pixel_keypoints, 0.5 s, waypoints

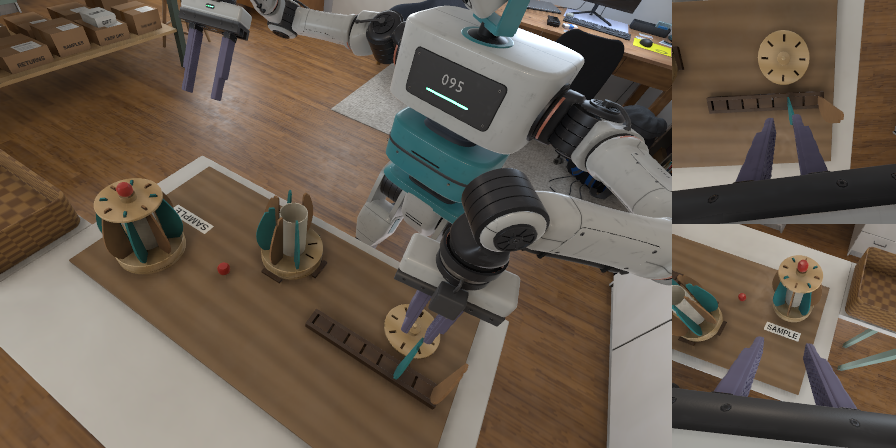R -278 -279 704, -28 93 23, -94 -32 14, 56. L 125 156 507, -11 65 75, 89 40 -21, 24. Base. Camera 656, 11 -66 -75

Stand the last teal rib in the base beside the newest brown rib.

R378208500 L602630579589694562564670566 B500500500
